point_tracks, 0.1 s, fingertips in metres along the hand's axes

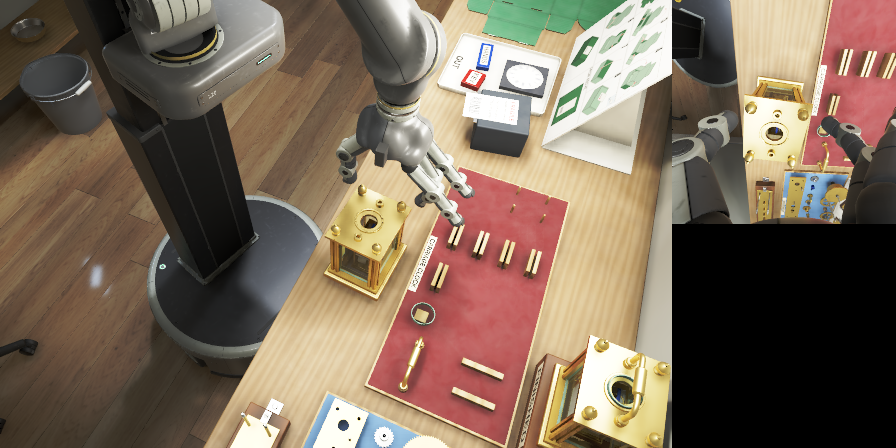R 88 -64 879, 1 56 83, 92 32 -23, 104, tips 0 -69 176, 30 124 157, 0 58 178, -30 124 157. Base. Camera 885, -1 -56 -83
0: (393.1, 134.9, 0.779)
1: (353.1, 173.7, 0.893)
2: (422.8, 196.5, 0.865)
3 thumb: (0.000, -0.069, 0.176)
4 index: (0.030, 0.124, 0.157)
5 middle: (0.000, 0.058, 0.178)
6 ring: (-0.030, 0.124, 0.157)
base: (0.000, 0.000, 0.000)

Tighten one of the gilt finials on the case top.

0: (389.6, 132.9, 0.780)
1: (352.7, 179.9, 0.884)
2: (416.2, 186.4, 0.875)
3 thumb: (0.000, -0.061, 0.176)
4 index: (0.030, 0.125, 0.157)
5 middle: (0.000, 0.046, 0.176)
